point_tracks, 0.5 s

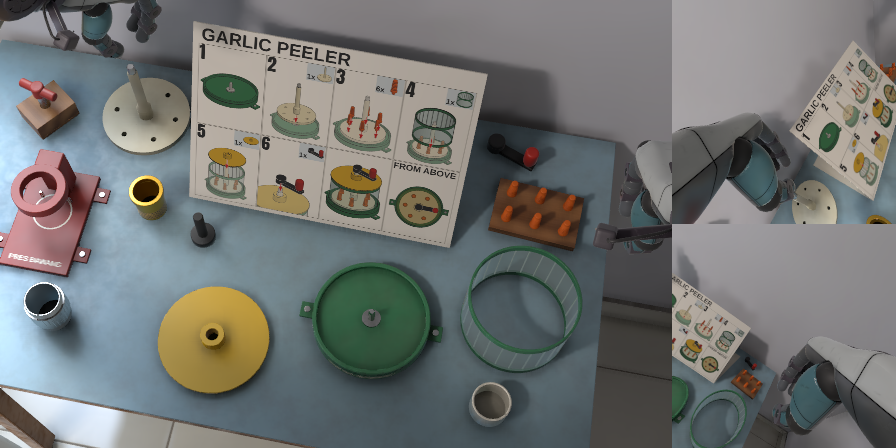R 335 -3 1083, 0 42 91, 16 -90 42, 22, tips 22 36 152, 30 77 154, 6 80 154. L -290 -258 1342, 0 42 91, -68 66 -31, 22, tips 22 -37 151, 30 -78 153, 6 -82 153. Camera 1387, 0 -42 -91
0: (669.2, 169.9, 0.974)
1: (634.8, 237.5, 1.074)
2: (635.9, 203.7, 1.091)
3: (0.022, 0.036, 0.152)
4: (0.030, 0.077, 0.154)
5: (0.006, 0.080, 0.154)
10: (107.9, -19.2, 1.233)
11: (114.5, 46.0, 1.336)
12: (137.2, 27.7, 1.349)
13: (0.022, -0.037, 0.151)
14: (0.030, -0.078, 0.153)
15: (0.006, -0.082, 0.153)

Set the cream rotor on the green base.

0: (669.7, 169.4, 0.973)
1: (635.1, 238.4, 1.073)
2: (636.3, 201.9, 1.092)
3: (0.021, 0.035, 0.154)
4: (0.030, 0.081, 0.154)
5: (0.006, 0.081, 0.154)
10: (102.0, -8.4, 1.293)
11: (104.5, 52.6, 1.396)
12: (136.1, 35.3, 1.409)
13: (0.022, -0.031, 0.153)
14: (0.030, -0.085, 0.155)
15: (0.006, -0.085, 0.154)
